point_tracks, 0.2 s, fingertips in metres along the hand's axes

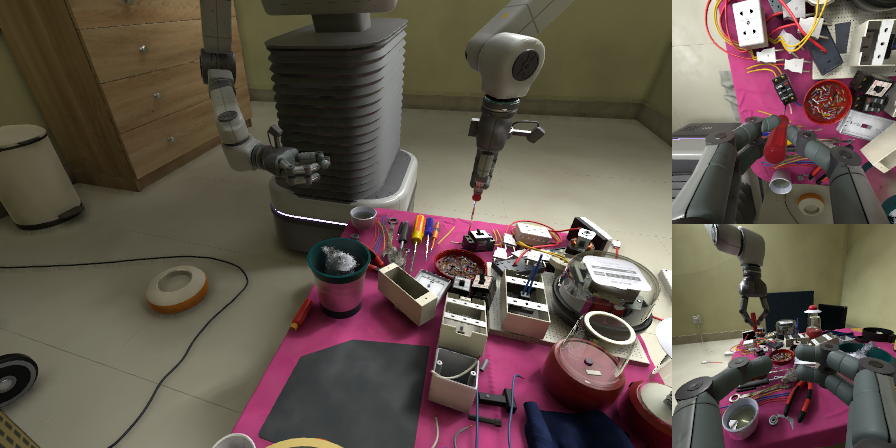R -28 -120 745, 88 24 -42, -48 49 -72, 21, tips 0 -20 129, 12 18 130, -12 19 130. L 296 -82 704, 3 80 60, -41 56 -72, 4, tips 0 10 144, 12 -12 145, -12 -11 146. Camera 750, -4 -84 -55
0: (277.9, 159.3, 0.795)
1: (327.0, 164.6, 0.760)
2: (317.4, 171.7, 0.730)
3 thumb: (0.000, -0.020, 0.129)
4 index: (0.012, 0.018, 0.130)
5 middle: (-0.012, 0.019, 0.130)
10: (493.0, 127.1, 0.631)
11: (478.0, 186.2, 0.695)
12: (479.3, 180.7, 0.712)
13 thumb: (0.000, 0.010, 0.144)
14 index: (0.012, -0.012, 0.145)
15 middle: (-0.012, -0.011, 0.146)

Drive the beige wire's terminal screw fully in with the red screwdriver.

0: (278.0, 159.5, 0.796)
1: (327.1, 164.8, 0.760)
2: (317.4, 172.0, 0.730)
10: (493.7, 127.5, 0.635)
11: (478.6, 186.0, 0.699)
12: (479.0, 181.4, 0.714)
13 thumb: (0.000, -0.016, 0.129)
14 index: (0.012, 0.008, 0.136)
15 middle: (-0.012, 0.011, 0.136)
